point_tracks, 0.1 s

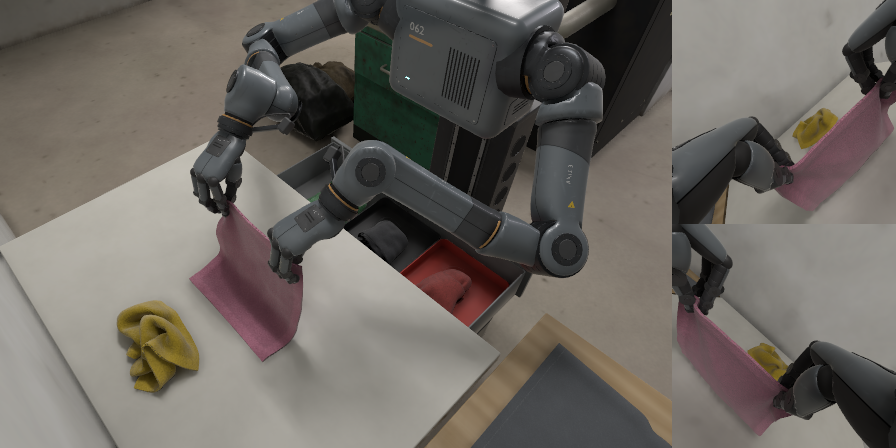R -210 -32 911, -5 79 61, -57 48 -67, 0, tips 16 38 124, 24 51 125, 6 50 125, -13 47 121. L -81 67 808, -18 70 69, 84 -26 48, 0, tips 15 -40 124, 24 -51 125, 6 -51 126, -13 -48 121. Base. Camera 953, 0 -67 -74
0: (217.0, 149.8, 0.838)
1: (227.0, 203.6, 0.918)
2: (219.3, 208.5, 0.904)
3: (0.016, 0.038, 0.124)
4: (0.024, 0.051, 0.125)
5: (0.006, 0.050, 0.125)
6: (-0.013, 0.047, 0.121)
10: (295.7, 212.0, 0.725)
11: (292.0, 261.4, 0.813)
12: (281.4, 265.0, 0.804)
13: (0.015, -0.040, 0.124)
14: (0.024, -0.051, 0.125)
15: (0.006, -0.051, 0.126)
16: (-0.013, -0.048, 0.121)
base: (0.000, 0.000, 0.000)

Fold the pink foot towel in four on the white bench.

0: (226.3, 154.8, 0.857)
1: (236.8, 205.8, 0.940)
2: (229.5, 210.8, 0.928)
3: (0.022, 0.073, 0.107)
4: (0.022, 0.030, 0.114)
5: (0.006, 0.039, 0.119)
6: (-0.012, 0.047, 0.121)
10: (304.1, 215.5, 0.747)
11: (301.5, 262.2, 0.837)
12: (291.3, 266.0, 0.828)
13: (0.021, -0.074, 0.107)
14: (0.022, -0.031, 0.116)
15: (0.006, -0.038, 0.119)
